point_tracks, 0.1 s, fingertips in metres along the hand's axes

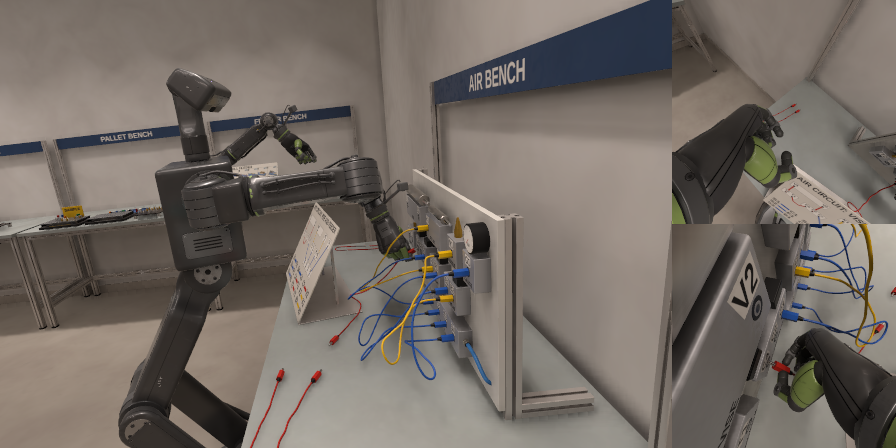R 219 91 1172, 59 60 54, 2 66 -75, 2, tips 17 34 106, 18 58 109, 6 44 66, -10 42 58, -21 41 53. L -96 -241 1539, 49 79 -38, -51 -9 -85, 14, tips 17 -27 106, 17 -67 108, 7 -44 74, -10 -41 65, -21 -39 60. Base. Camera 554, -11 -96 -25
0: (388.3, 230.0, 1.107)
1: (408.7, 251.3, 1.180)
2: (409.9, 256.7, 1.164)
3 thumb: (0.017, 0.034, 0.106)
4 index: (0.018, 0.058, 0.109)
5 middle: (0.006, 0.044, 0.066)
6 ring: (-0.010, 0.042, 0.058)
7 little: (-0.021, 0.041, 0.053)
10: (296.1, 138.7, 1.584)
11: (307.7, 159.7, 1.524)
12: (312.6, 161.6, 1.553)
13 thumb: (0.017, -0.027, 0.106)
14 index: (0.017, -0.067, 0.108)
15 middle: (0.007, -0.044, 0.074)
16 ring: (-0.010, -0.041, 0.065)
17 little: (-0.021, -0.039, 0.060)
base: (0.000, 0.000, 0.000)

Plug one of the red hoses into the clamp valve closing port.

0: (387.8, 228.5, 1.104)
1: (408.4, 250.2, 1.177)
2: (409.5, 255.1, 1.162)
3 thumb: (0.018, 0.035, 0.105)
4 index: (0.018, 0.054, 0.107)
6 ring: (-0.010, 0.041, 0.059)
14 index: (0.018, -0.068, 0.108)
17 little: (-0.021, -0.039, 0.059)
